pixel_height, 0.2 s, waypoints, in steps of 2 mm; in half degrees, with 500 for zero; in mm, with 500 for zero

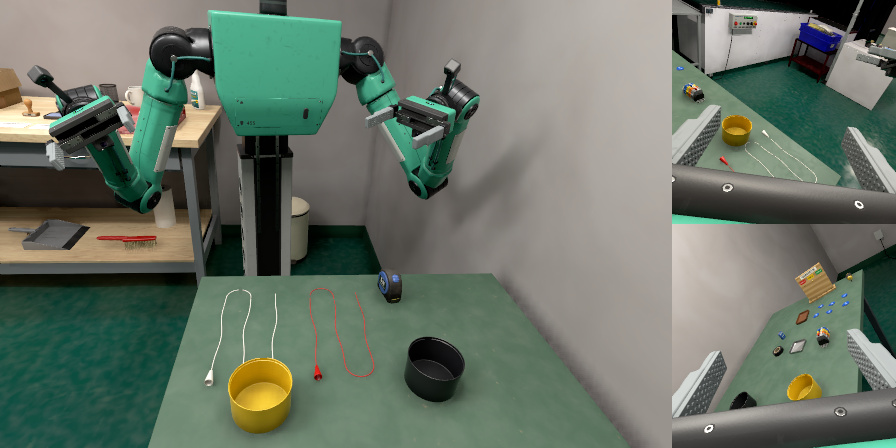R -378 205 604, 53 7 -84, -78 44 -45, 110. L 123 181 725, -73 20 -65, -67 -8 73, 110. Camera 1396, 3 47 88, 100 -7 0

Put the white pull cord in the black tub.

R092142596500500500500 L364144598524503503500
